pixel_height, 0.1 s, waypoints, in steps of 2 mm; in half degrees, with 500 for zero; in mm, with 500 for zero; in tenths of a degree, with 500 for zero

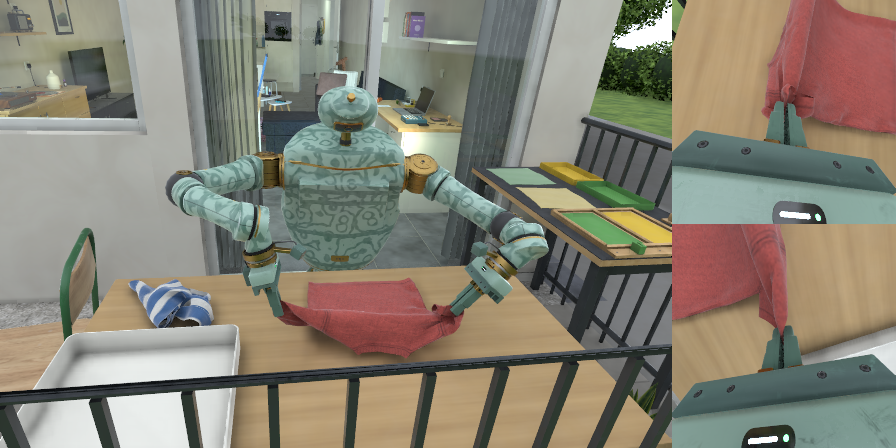R -105 565 737, 26 96 -7, 3 -8 -100, 3. L 295 563 761, -63 77 -12, -8 9 99, 4. Base. Camera 1461, 2 43 90, 100 -4 0

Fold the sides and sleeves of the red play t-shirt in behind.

R277308448499500500502 L455306449500500500496 B500501500
